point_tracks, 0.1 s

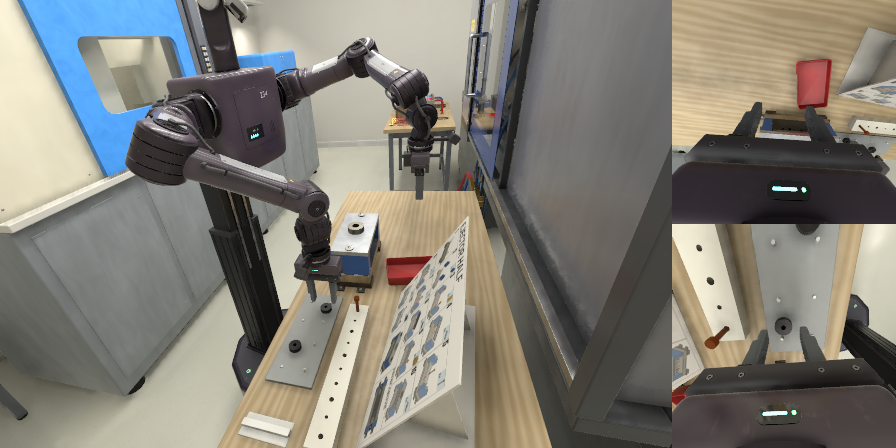R -32 191 824, 11 87 49, -96 -3 26, 44. L 243 -99 916, 11 87 49, -24 50 -83, 62. Base. Camera 624, -10 -87 -49
0: (316.6, 258.7, 0.766)
1: (334.6, 297.0, 0.816)
2: (311.1, 294.7, 0.833)
10: (419.5, 148.6, 0.857)
11: (418.4, 195.0, 0.881)
12: (418.8, 183.5, 0.950)
base: (0.000, 0.000, 0.000)

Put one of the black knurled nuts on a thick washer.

0: (317.3, 258.0, 0.768)
1: (335.3, 296.3, 0.818)
2: (311.8, 294.0, 0.835)
10: (419.5, 148.6, 0.857)
11: (418.4, 195.0, 0.881)
12: (418.8, 183.6, 0.950)
